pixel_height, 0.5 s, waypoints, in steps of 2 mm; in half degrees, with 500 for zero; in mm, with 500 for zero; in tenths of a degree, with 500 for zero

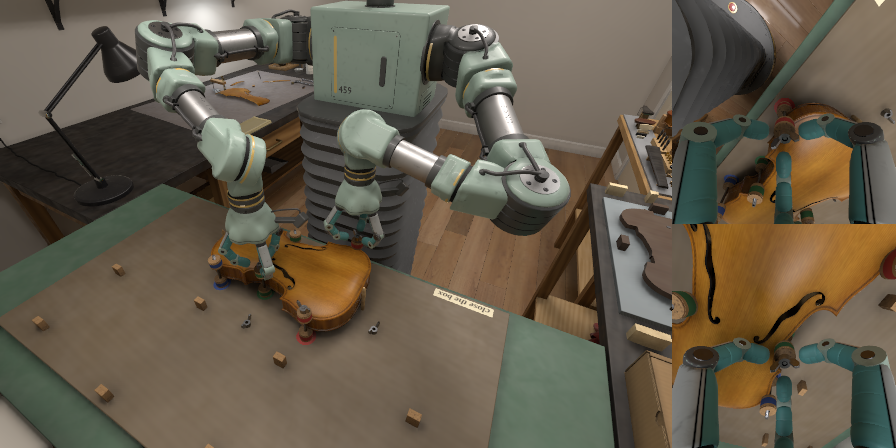R -153 474 467, 0 100 0, -50 0 -87, 36, tips 0 -26 132, 23 13 132, -23 13 132. L 45 474 551, 0 100 0, 65 0 -76, 36, tips 0 26 133, 23 -13 133, -22 -13 132. Base. Camera 1392, 0 62 78, 100 0 0

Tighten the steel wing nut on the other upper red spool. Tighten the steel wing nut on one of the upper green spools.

R259265458500487500485t500507500i493496500m507497500 L356237458500486500488t500500500i491505500m507504500 B500500500
